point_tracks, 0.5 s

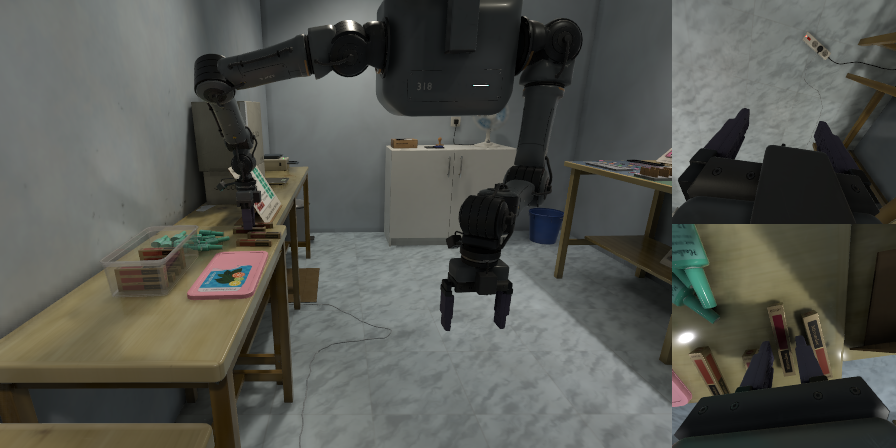R -298 1 1303, 2 96 29, 0 -29 96, 33. L 263 186 729, 2 96 29, -100 3 -4, 94. Base. Camera 408, -1 -96 -29
0: (245.2, 188.9, 1.268)
1: (246.6, 225.5, 1.277)
2: (250.0, 221.0, 1.328)
10: (477.8, 261.9, 0.694)
11: (442.6, 321.0, 0.726)
12: (500.9, 318.6, 0.731)
base: (0.000, 0.000, 0.000)

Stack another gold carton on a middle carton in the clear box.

0: (245.5, 192.1, 1.270)
1: (246.8, 228.6, 1.280)
2: (250.1, 224.0, 1.331)
10: (477.7, 261.9, 0.694)
11: (442.5, 320.9, 0.727)
12: (500.8, 318.6, 0.731)
